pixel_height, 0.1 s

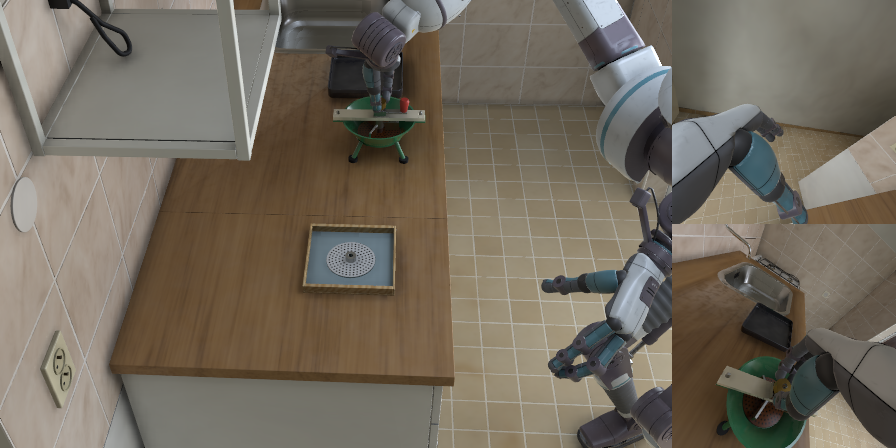R 68 1086 1575, 0 100 0, 23 0 97, 20, tips 22 37 153, 34 76 154, 9 77 154. L 313 997 832, -80 58 14, 5 -17 98, 119, tips 21 14 152, 30 -130 154, 6 -130 154. Base. Camera 1216, -2 68 73, 100 3 0

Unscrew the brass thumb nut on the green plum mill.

R378098130499446501484t501533487i497485495m500484493 L556323219500500500500i500500500m500500500 B500500500
